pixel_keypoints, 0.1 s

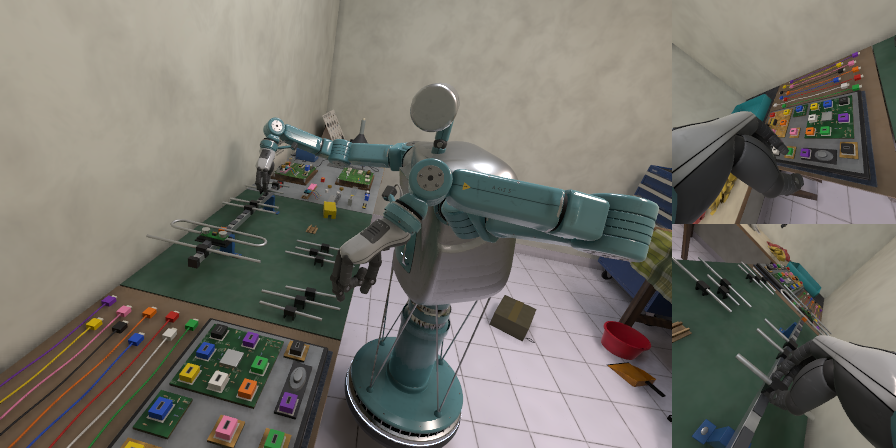R -264 -135 1276, -14 89 44, -20 41 -89, 12, tips 14 33 124, 24 59 125, 6 60 125. L 30 115 600, -14 89 43, 83 -14 54, 21, tips 15 -22 124, 15 -72 125, 7 -43 74. Base. Camera 1376, 14 -89 -44

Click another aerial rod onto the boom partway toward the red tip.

R430400499429445495426448504t502523491i498488495m500489495 L528507500524594498508602502t500500500i500500500m500500499 B500500500
